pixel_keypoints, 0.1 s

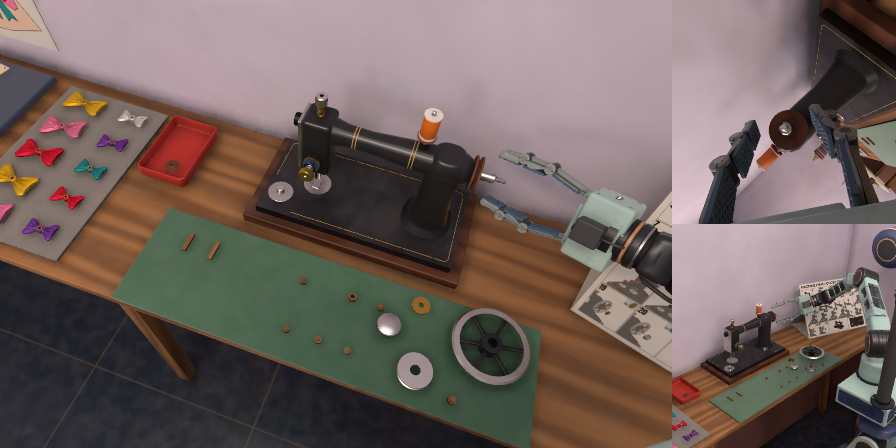R 262 -65 729, -67 -47 57, -22 86 46, 67. Base. Camera 750, 6 -54 -84

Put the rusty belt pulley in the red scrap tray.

R741490500677399502657471499
